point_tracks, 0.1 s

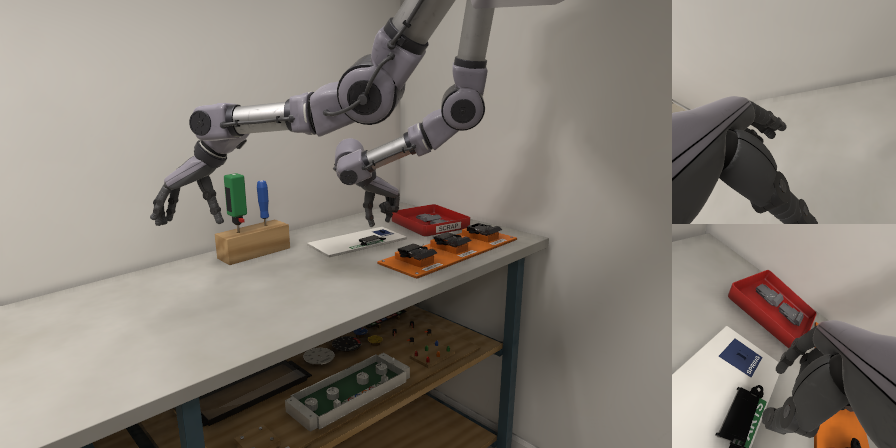R 127 -11 1507, 5 96 29, 86 -18 47, 27, tips 15 16 124, 23 73 125, 5 43 75, -11 40 66, -27 38 60. L -299 -13 1123, 3 96 29, 98 2 -19, 96, tips 15 12 123, 26 -105 124, 5 -106 125, -16 -106 122, -40 -102 103. Base. Camera 1298, -3 -96 -29
0: (379.4, 176.9, 1.472)
1: (373.3, 220.6, 1.496)
2: (387.2, 217.5, 1.518)
3: (0.015, 0.016, 0.124)
4: (0.023, 0.073, 0.125)
5: (0.005, 0.043, 0.075)
6: (-0.011, 0.040, 0.066)
7: (-0.027, 0.038, 0.060)
10: (184.9, 159.6, 1.088)
11: (217.6, 217.4, 1.112)
12: (165.7, 216.1, 1.134)
13: (0.015, 0.012, 0.123)
14: (0.026, -0.105, 0.124)
15: (0.005, -0.106, 0.125)
16: (-0.016, -0.106, 0.122)
17: (-0.040, -0.102, 0.103)
base: (0.000, 0.000, 0.000)

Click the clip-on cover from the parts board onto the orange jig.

0: (370.0, 182.9, 1.477)
1: (364.7, 226.2, 1.502)
2: (377.3, 223.4, 1.522)
3: (0.015, 0.018, 0.124)
4: (0.023, 0.074, 0.125)
5: (0.005, 0.043, 0.074)
6: (-0.011, 0.040, 0.065)
7: (-0.027, 0.038, 0.059)
10: (184.8, 159.6, 1.088)
11: (217.6, 217.4, 1.112)
12: (165.7, 216.2, 1.134)
